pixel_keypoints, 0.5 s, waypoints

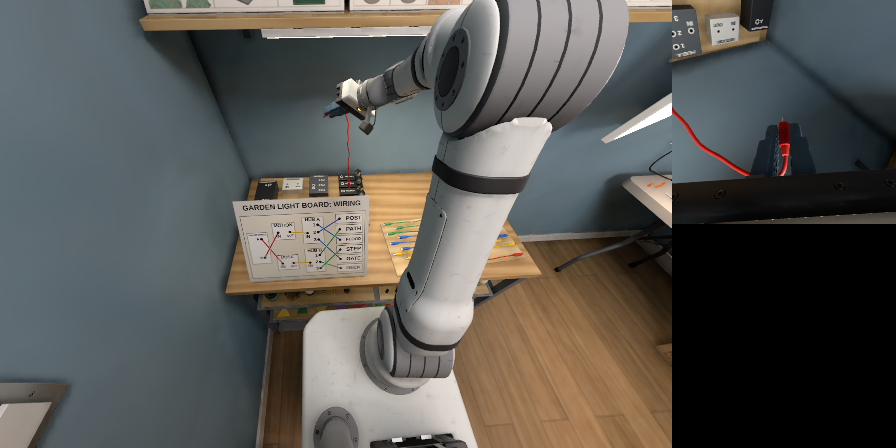R -15 -329 657, -72 -6 69, -69 -9 -72, 10. Base. Camera 772, 0 -59 -80

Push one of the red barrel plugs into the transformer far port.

R513309578486330561481325573 B500500500
